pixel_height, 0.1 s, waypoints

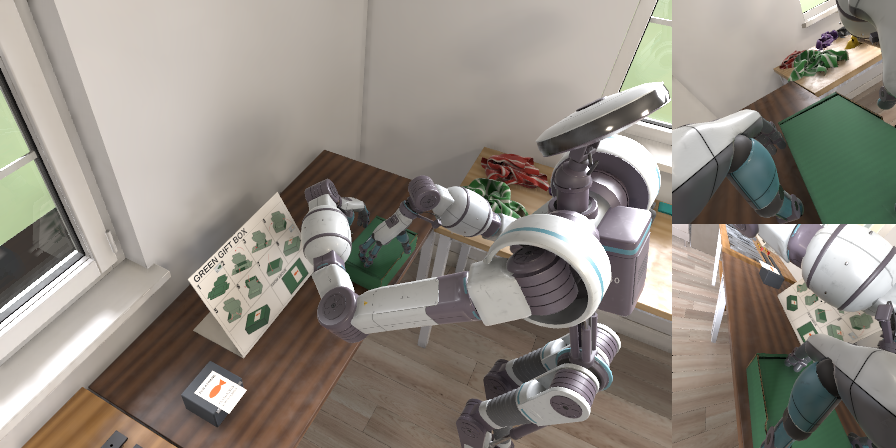R 179 1268 1180, 2 100 5, -94 3 -33, 119, tips 21 -14 151, 30 129 154, 6 130 154. L 79 1292 1315, 11 99 -8, -58 0 -81, 85, tips 21 -5 153, 30 -111 154, 6 -111 155. Base. Camera 1361, 1 69 72, 100 -1 0

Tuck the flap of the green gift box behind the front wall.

R391255093493491501499t500501500i500499500m501498501 L352227089500500500490t500494500i499507500m500506500 B501500500
